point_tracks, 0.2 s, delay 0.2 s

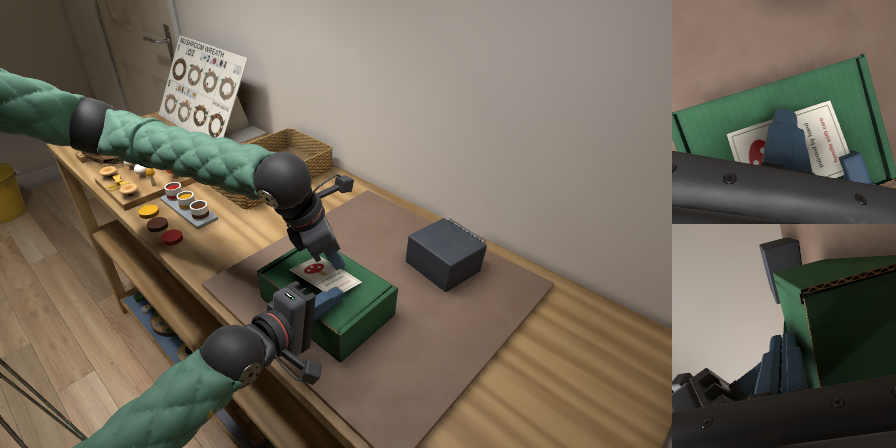R -2 124 742, 68 -30 67, -11 86 50, 0. L 2 70 803, 41 66 63, 28 57 -77, 0. Base. Camera 643, 0 -80 -59
0: (280.0, 327.2, 0.662)
1: (334.2, 290.7, 0.737)
2: (332.9, 299.7, 0.747)
10: (307.4, 217.4, 0.727)
11: (337.9, 263.8, 0.795)
12: (334.8, 257.0, 0.811)
base: (0.000, 0.000, 0.000)

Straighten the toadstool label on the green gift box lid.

0: (279.8, 327.3, 0.663)
1: (334.4, 288.0, 0.735)
2: (332.4, 302.6, 0.751)
10: (308.1, 223.8, 0.734)
11: (338.3, 269.3, 0.802)
12: (335.3, 262.4, 0.817)
